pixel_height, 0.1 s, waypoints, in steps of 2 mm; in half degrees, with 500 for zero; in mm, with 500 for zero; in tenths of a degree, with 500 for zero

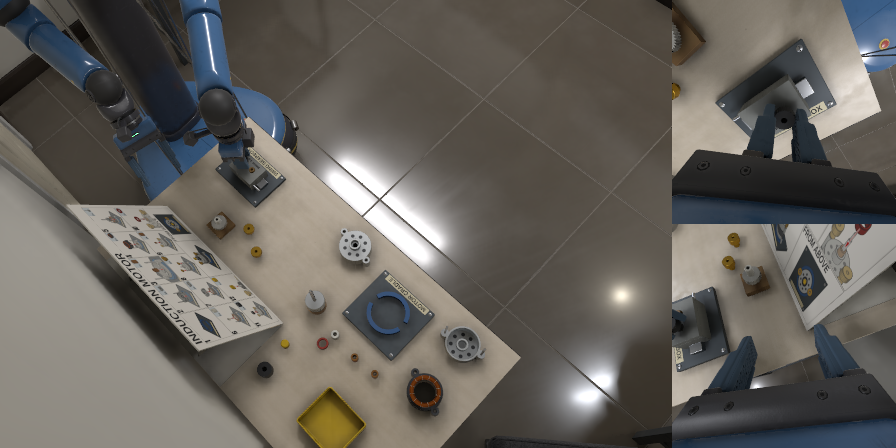R -521 1253 654, 37 74 -56, -84 0 -55, 70. L -334 1281 694, 1 100 0, 0 0 100, 23. Base. Camera 2146, -8 92 37, 100 9 0

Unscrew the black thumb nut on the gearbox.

R160171446500500500500 L242158432500442501492 B500500500
